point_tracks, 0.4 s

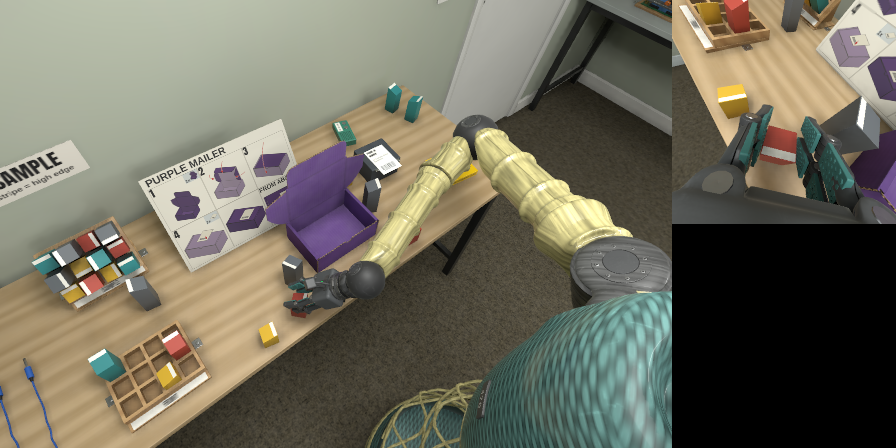R -101 190 1031, -72 29 63, 17 -81 56, 40. Base. Camera 1053, 4 -56 -83
0: (329.3, 287.9, 0.956)
1: (293.6, 307.2, 1.014)
2: (298.7, 285.9, 1.048)
base: (0.000, 0.000, 0.000)

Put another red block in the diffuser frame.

0: (329.5, 285.7, 0.947)
1: (293.9, 303.3, 1.009)
2: (298.1, 285.9, 1.036)
